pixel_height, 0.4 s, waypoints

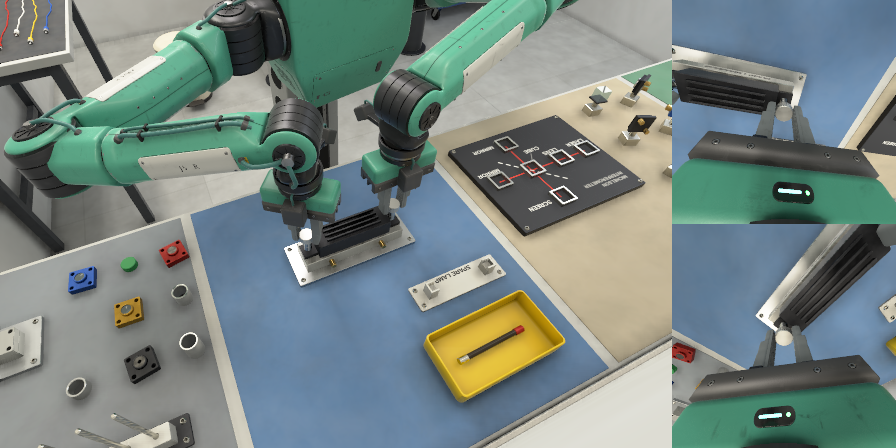R -57 520 387, 1 100 0, 97 0 -25, 25. L 94 519 454, 1 100 1, 90 -1 43, 25. Base. Camera 606, -1 79 62, 100 1 0

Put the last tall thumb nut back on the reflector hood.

R305234085500603501496 L392203085500604501496 B500500500
